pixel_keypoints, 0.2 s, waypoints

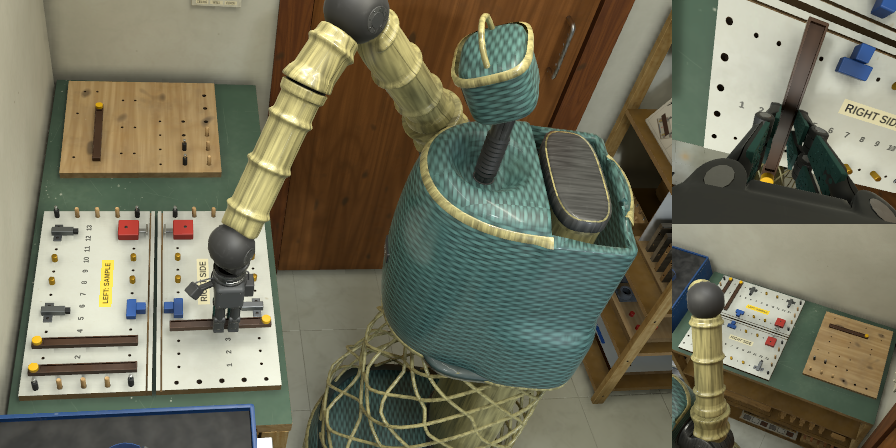R -227 195 1700, -15 67 73, -15 -74 65, 19. Base. Camera 1472, 14 -68 -72

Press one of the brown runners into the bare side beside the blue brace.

R393597507391657510390645503
